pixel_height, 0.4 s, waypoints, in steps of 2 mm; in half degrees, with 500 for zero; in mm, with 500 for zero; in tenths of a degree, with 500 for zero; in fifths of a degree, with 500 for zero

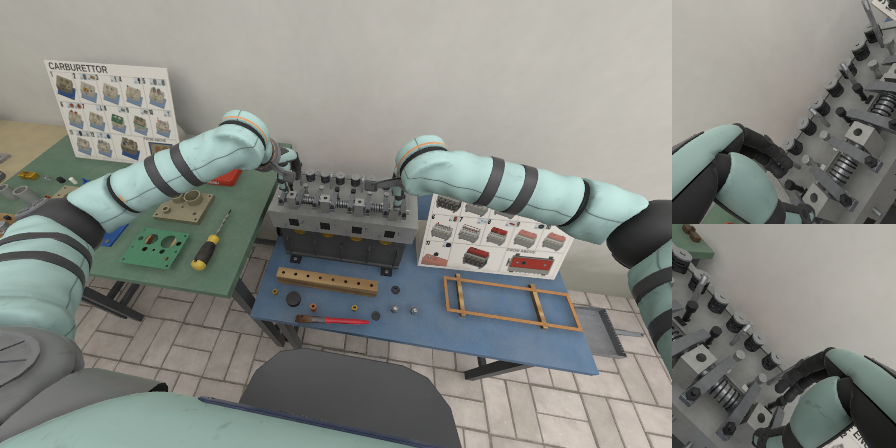R 135 436 396, 0 100 0, 15 0 99, 38, tips 13 14 104, 18 64 105, 4 65 105. L -109 423 434, -1 100 1, -34 0 -94, 38, tips 13 -14 104, 18 -64 105, 3 -65 106. Base. Head 9 51. Camera 1457, -1 80 59, 100 1 0

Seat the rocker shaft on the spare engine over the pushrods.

R395196511t500500500i500500500m500500500 L290185511499478499501t500500500i500499500m500500500 B500500500 E501500
